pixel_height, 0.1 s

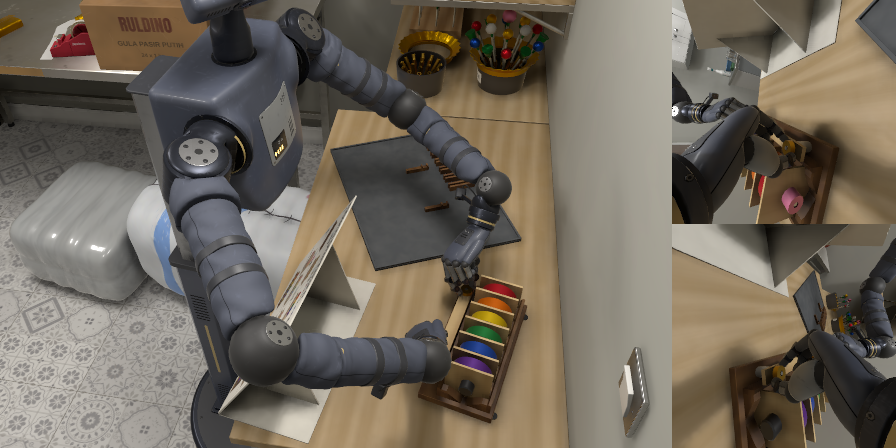R 144 1095 742, 42 90 15, -34 0 94, 9, tips 16 28 124, 15 62 125, 7 44 70, -10 40 63, -21 39 56. L 230 1096 928, 21 90 -38, 87 0 48, 9, tips 15 -31 124, 15 -64 125, 6 -45 63, -10 -43 56, -22 -42 51. Base. Camera 1170, -3 69 72, 100 4 0

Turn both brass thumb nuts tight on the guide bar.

R434359076500519500491t501520494i503483494m500500497r500500497l500500498 L464286075500500500491t502479492i504520493m500500500r500500500l501501500 B500500500
